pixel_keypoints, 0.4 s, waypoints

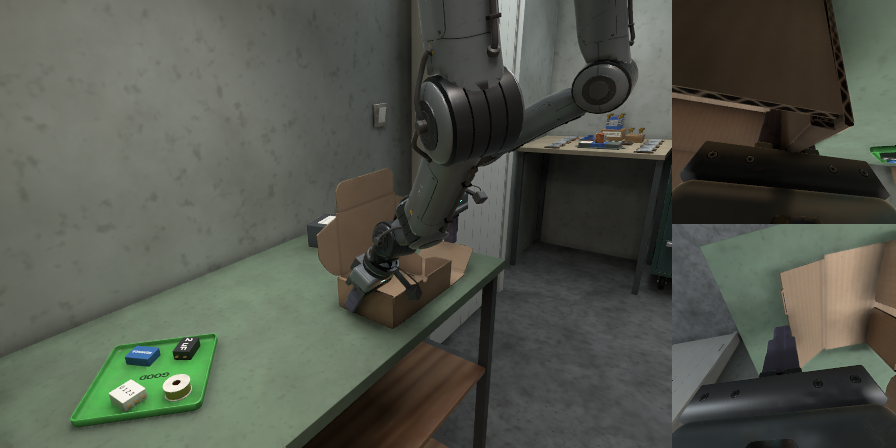R 310 37 1121, 7 94 34, -69 29 -67, 0. L 41 173 908, -34 70 63, -69 28 -67, 13. Base. Camera 483, -6 -94 -32

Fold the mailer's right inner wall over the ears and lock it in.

R609457478612516491602527466 L539573499514626503520620496 B500500500
